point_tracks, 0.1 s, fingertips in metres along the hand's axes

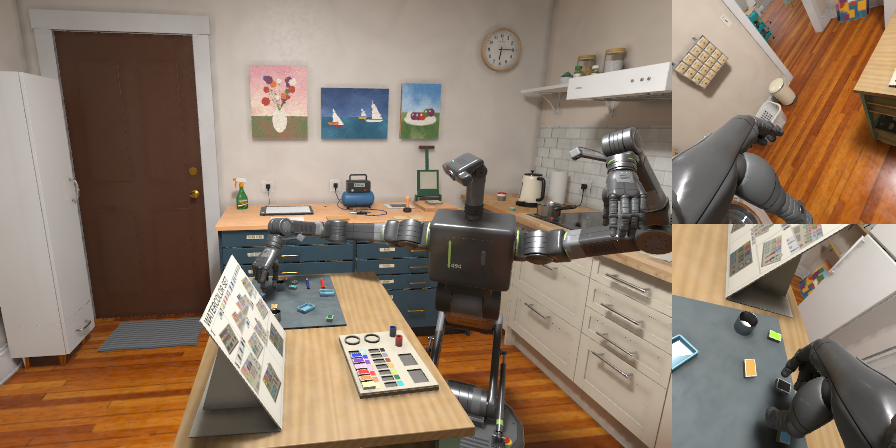R -240 224 1446, 1 97 23, -46 21 -87, 27, tips 15 18 124, 15 77 125, 6 43 74, -10 41 66, -21 39 60. L 673 6 986, -1 97 23, 39 -21 90, 96, tips 15 12 123, 21 -106 124, 4 -106 125, -13 -107 122, -28 -104 102. Base. Camera 632, 0 -97 -23
0: (266.5, 253.4, 1.419)
1: (272.0, 283.1, 1.466)
2: (264.1, 287.6, 1.425)
3 thumb: (0.015, 0.018, 0.124)
4 index: (0.015, 0.077, 0.125)
5 middle: (0.006, 0.043, 0.074)
6 ring: (-0.010, 0.041, 0.066)
7 little: (-0.021, 0.039, 0.060)
10: (618.3, 176.7, 0.958)
11: (604.9, 220.7, 1.038)
12: (615.5, 231.1, 0.934)
13 thumb: (0.015, 0.012, 0.123)
14 index: (0.021, -0.106, 0.124)
15 middle: (0.004, -0.106, 0.125)
16 ring: (-0.013, -0.107, 0.122)
17 little: (-0.028, -0.104, 0.102)
base: (0.000, 0.000, 0.000)

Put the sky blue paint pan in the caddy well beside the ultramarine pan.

0: (259.5, 253.7, 1.461)
1: (264.3, 282.4, 1.511)
2: (257.5, 287.0, 1.467)
3 thumb: (0.016, 0.018, 0.124)
6 ring: (-0.010, 0.041, 0.065)
10: (618.2, 176.7, 0.958)
11: (604.8, 220.7, 1.038)
12: (615.5, 231.1, 0.934)
